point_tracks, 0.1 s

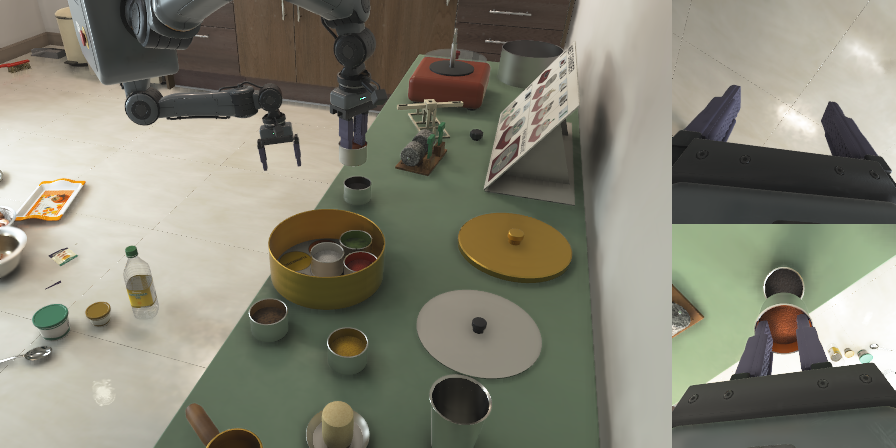R 38 -182 1229, 0 82 57, -72 39 -57, 30. L -167 -187 1726, 12 88 46, -99 13 2, 94. Base. Camera 1352, 0 -83 -56
0: (353.1, 88.1, 1.161)
1: (360.0, 137.0, 1.243)
2: (343.9, 144.0, 1.214)
10: (274.4, 125.4, 1.671)
11: (262.8, 165.0, 1.727)
12: (299.3, 160.2, 1.725)
base: (0.000, 0.000, 0.000)

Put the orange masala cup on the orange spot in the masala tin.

0: (346.8, 97.8, 1.119)
1: (354.6, 147.7, 1.202)
2: (336.5, 155.4, 1.172)
10: (274.5, 125.3, 1.671)
11: (262.9, 164.9, 1.727)
12: (299.4, 160.1, 1.725)
